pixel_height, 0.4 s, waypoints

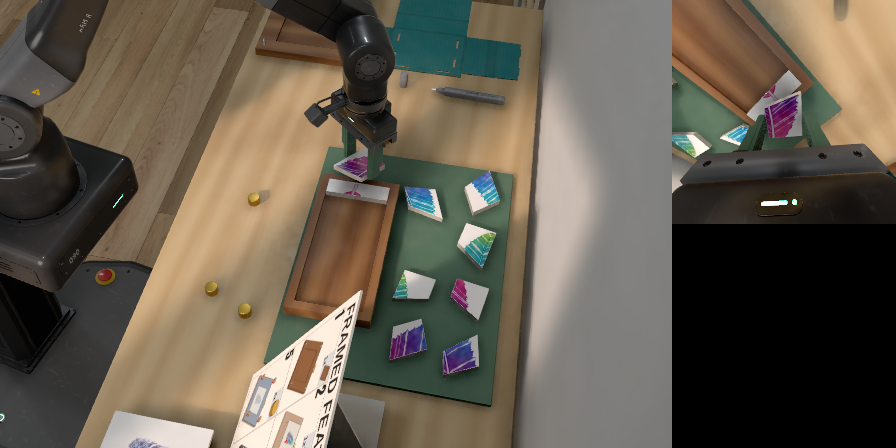R 46 962 926, 0 100 0, -61 0 79, 50. Base. Camera 1039, 0 77 63, 100 0 0

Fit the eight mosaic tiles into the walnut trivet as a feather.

R342185073500436500495 B500500500
